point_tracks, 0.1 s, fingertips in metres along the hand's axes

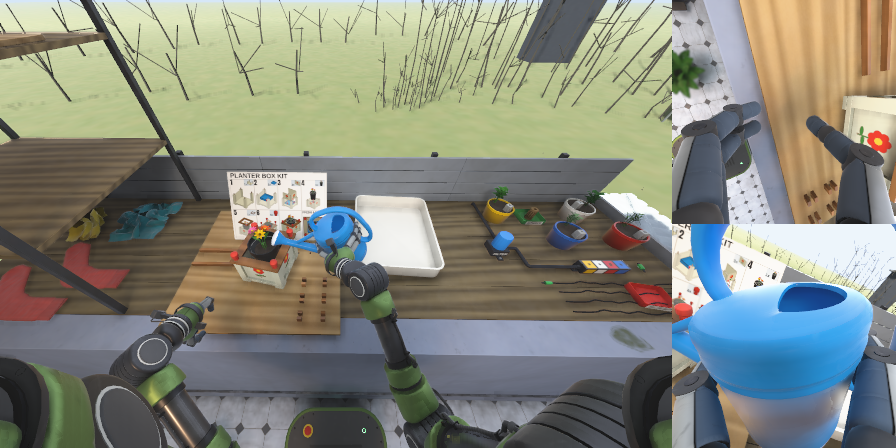R 6 41 739, -4 -55 83, 89 -39 -22, 126, tips 0 -75 145, 12 72 147, -12 71 147. L -389 285 662, -18 37 91, 30 -86 41, 50, tips 0 34 146, 12 -33 147, -12 -33 146. Base. Head 0 46. Camera 798, 0 -70 -72
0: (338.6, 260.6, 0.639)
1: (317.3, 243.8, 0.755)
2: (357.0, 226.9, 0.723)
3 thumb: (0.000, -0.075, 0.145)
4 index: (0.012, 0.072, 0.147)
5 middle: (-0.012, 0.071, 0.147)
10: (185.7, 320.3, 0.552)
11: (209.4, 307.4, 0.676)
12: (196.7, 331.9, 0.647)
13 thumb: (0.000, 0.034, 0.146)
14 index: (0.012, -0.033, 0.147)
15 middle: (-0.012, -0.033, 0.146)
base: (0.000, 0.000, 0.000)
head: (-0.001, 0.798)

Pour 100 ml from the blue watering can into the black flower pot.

0: (336.3, 258.7, 0.631)
1: (317.7, 242.0, 0.749)
2: (353.3, 225.0, 0.715)
3 thumb: (0.000, -0.044, 0.152)
4 index: (0.012, 0.054, 0.152)
5 middle: (-0.012, 0.040, 0.153)
10: (185.7, 320.4, 0.552)
11: (209.4, 307.4, 0.676)
12: (196.6, 332.1, 0.647)
13 thumb: (0.000, 0.035, 0.146)
